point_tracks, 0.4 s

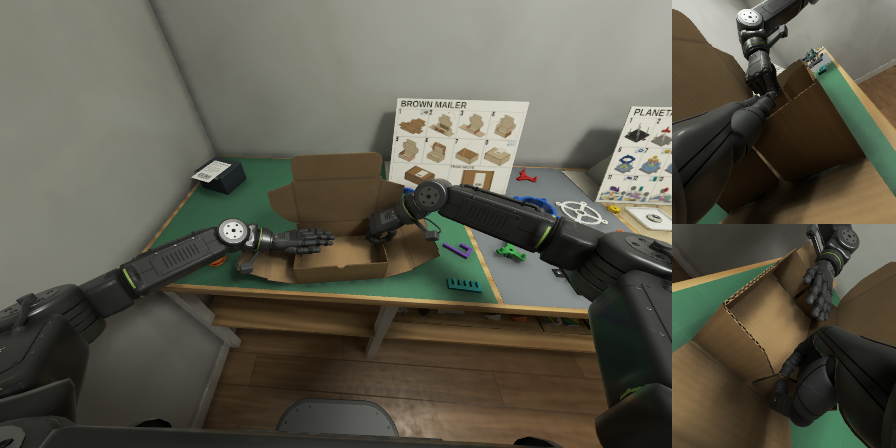R 115 49 619, 0 57 82, -100 1 -1, 0, tips 14 31 90, 16 42 91, 5 38 53, -8 35 47, -18 35 43. L -75 96 614, 47 62 63, -85 49 16, 23, tips 40 -89 62, 23 -120 81, 4 -129 86, -15 -122 82, -33 -103 71. Base. Head 2 47. Camera 527, 0 -68 -73
0: (384.3, 214.4, 0.521)
1: (380.1, 240.5, 0.619)
2: (372.9, 240.6, 0.619)
3: (0.014, 0.031, 0.090)
4: (0.016, 0.042, 0.091)
5: (0.005, 0.038, 0.053)
6: (-0.008, 0.035, 0.047)
7: (-0.018, 0.035, 0.043)
10: (279.9, 232.1, 0.538)
11: (301.0, 261.6, 0.617)
12: (314.0, 254.3, 0.610)
13: (0.040, -0.089, 0.062)
14: (0.023, -0.120, 0.081)
15: (0.004, -0.129, 0.086)
16: (-0.015, -0.122, 0.082)
17: (-0.033, -0.103, 0.071)
base: (0.000, 0.000, 0.000)
head: (0.036, 0.822)

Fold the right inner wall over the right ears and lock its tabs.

0: (387.3, 202.7, 0.496)
1: (382.8, 232.7, 0.593)
2: (375.2, 232.6, 0.594)
3: (0.014, 0.029, 0.090)
4: (0.017, 0.044, 0.092)
5: (0.005, 0.037, 0.053)
6: (-0.009, 0.035, 0.047)
10: (280.4, 236.2, 0.543)
11: (301.1, 265.1, 0.622)
12: (315.2, 257.0, 0.614)
13: (0.053, -0.084, 0.063)
14: (0.023, -0.121, 0.081)
15: (0.004, -0.129, 0.085)
16: (-0.015, -0.122, 0.081)
17: (-0.033, -0.102, 0.071)
